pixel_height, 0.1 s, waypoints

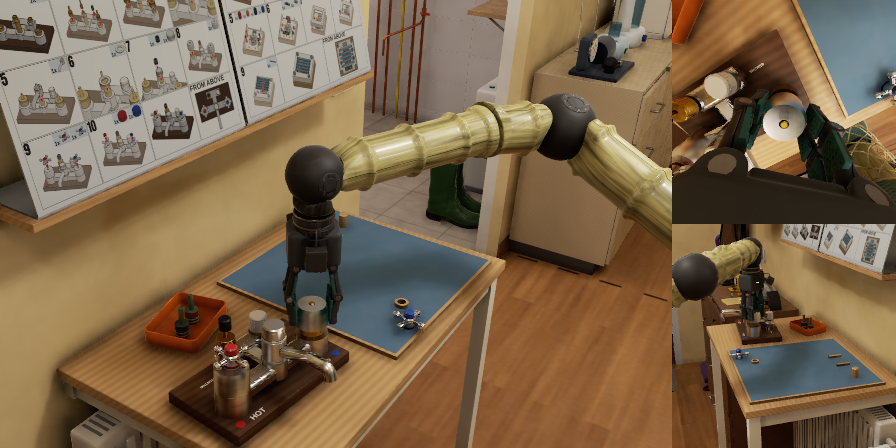R -18 673 1001, 0 100 0, 99 0 12, 49. Base. Camera 781, 1 46 89, 100 -3 0

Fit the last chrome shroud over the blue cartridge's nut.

R311312099501500500490 B500500500
